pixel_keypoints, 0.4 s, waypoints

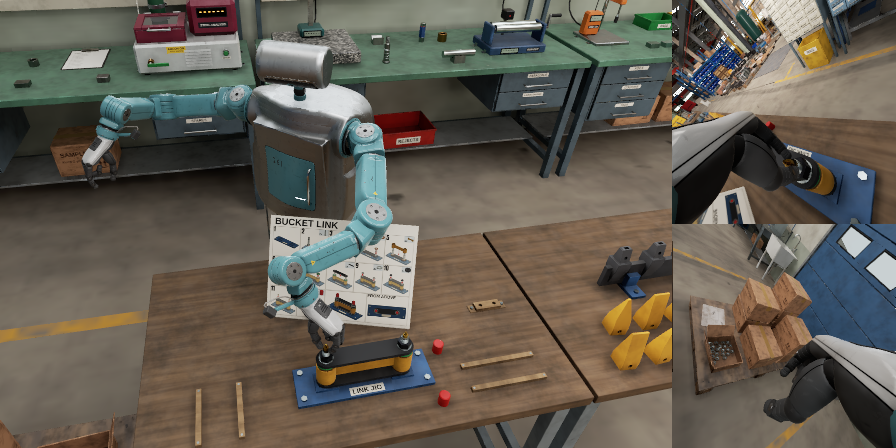R -716 -133 1516, -2 78 62, -66 45 -59, 26, tips 15 19 124, 15 75 125, 6 44 74. L -24 294 1173, -3 79 61, -92 -26 29, 5, tips 15 -32 124, 15 -60 126, 6 -43 74. Base. Camera 1118, 2 -79 -62

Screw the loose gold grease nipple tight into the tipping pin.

R257383500277429502261440498t500500500i500500500m500500500 L490631500486679500492684501t500497499i501506499m500500500 B500500500
